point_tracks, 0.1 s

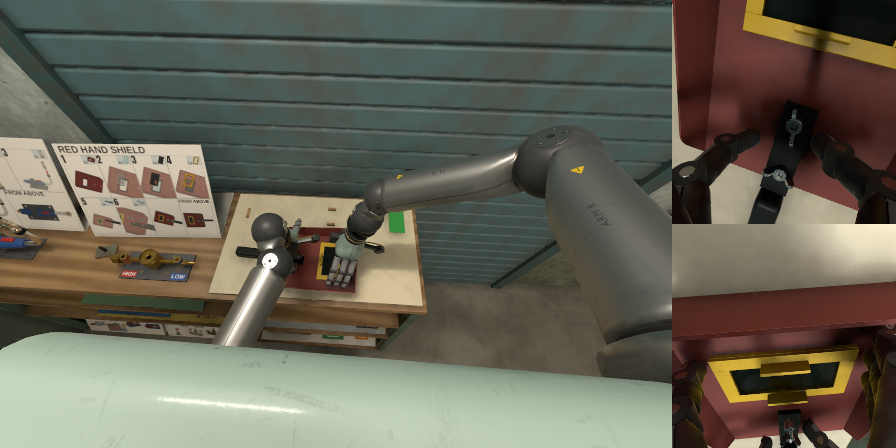R 6 109 804, -29 53 79, -6 82 -57, 126, tips 0 -75 145, 23 74 147, 0 74 147, -23 75 147. L -128 92 802, 8 33 94, 9 94 -34, 41, tips 0 32 145, 23 -101 130, 0 -27 146, -23 -99 132. Base. Head 4 57. Camera 770, 0 -54 -84
0: (350.3, 239.7, 0.708)
1: (338.4, 238.4, 0.846)
2: (335.7, 281.6, 0.762)
3: (0.000, -0.075, 0.145)
4: (0.023, 0.074, 0.147)
5: (0.000, 0.074, 0.147)
6: (-0.023, 0.075, 0.147)
10: (282.2, 242.8, 0.689)
11: (293.0, 263.3, 0.791)
12: (292.3, 243.5, 0.812)
13: (0.000, 0.032, 0.145)
14: (0.023, -0.101, 0.130)
15: (0.000, -0.027, 0.146)
16: (-0.023, -0.099, 0.132)
base: (0.000, 0.000, 0.000)
head: (0.076, 1.001)

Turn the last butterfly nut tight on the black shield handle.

0: (350.6, 241.7, 0.714)
1: (338.7, 240.0, 0.851)
2: (335.9, 283.1, 0.767)
3: (0.000, -0.073, 0.146)
4: (0.023, 0.066, 0.150)
5: (0.000, 0.073, 0.147)
6: (-0.023, 0.074, 0.147)
10: (279.2, 235.7, 0.699)
11: (290.3, 256.7, 0.801)
12: (289.9, 237.7, 0.822)
13: (0.000, 0.030, 0.145)
14: (0.023, -0.102, 0.130)
15: (0.000, -0.028, 0.146)
16: (-0.023, -0.103, 0.129)
head: (0.073, 1.001)
